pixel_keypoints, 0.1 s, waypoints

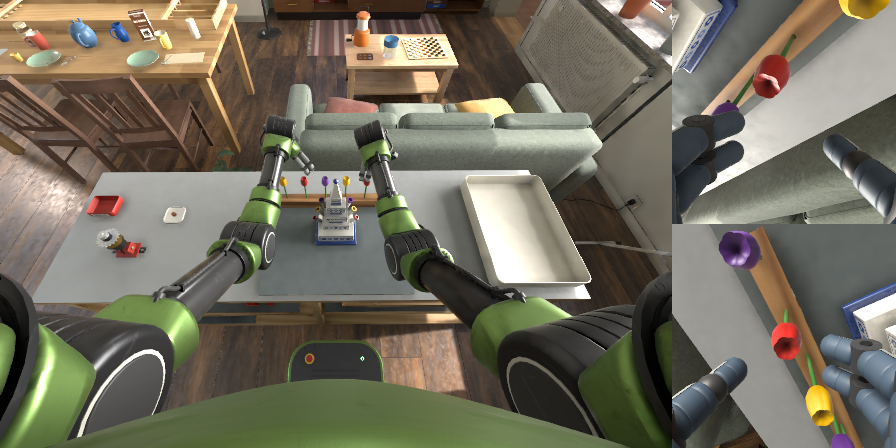R 118 -190 938, 0 48 88, -34 82 -45, 50, tips 0 -34 146, 12 33 146, -12 33 147. L -120 -214 948, 35 39 85, -62 -58 52, 54, tips 0 36 146, 12 -35 146, -12 -35 147. Base. Head 0 60. Camera 1734, 0 -49 -87

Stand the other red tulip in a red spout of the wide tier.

R535384500534413497528430503t500500500i500500500m500499500 L455382491462409490469425499t500500500i500500500m500500500 B500500500 E499497
